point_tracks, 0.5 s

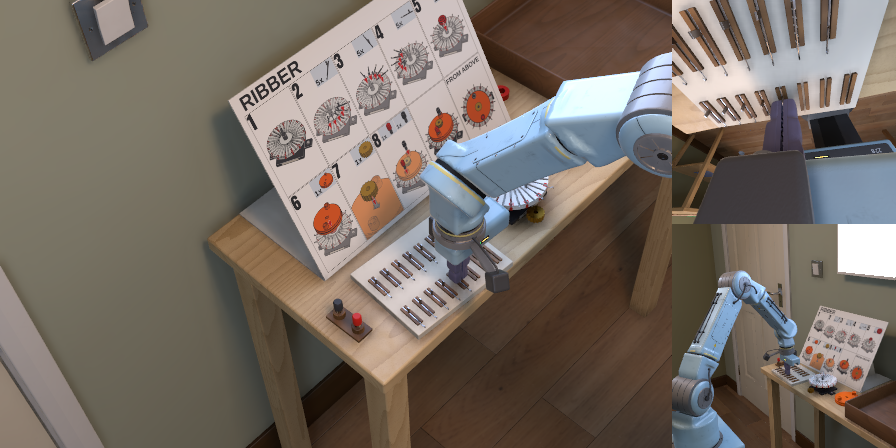R 170 67 1356, 8 63 77, 76 -54 36, 0. Camera 1887, -8 -64 -77
0: (458.5, 215.6, 1.264)
1: (451.8, 274.9, 1.352)
2: (462.2, 266.8, 1.359)

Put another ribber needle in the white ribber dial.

0: (484.7, 159.5, 1.247)
1: (478.5, 224.5, 1.334)
2: (483.8, 214.1, 1.345)
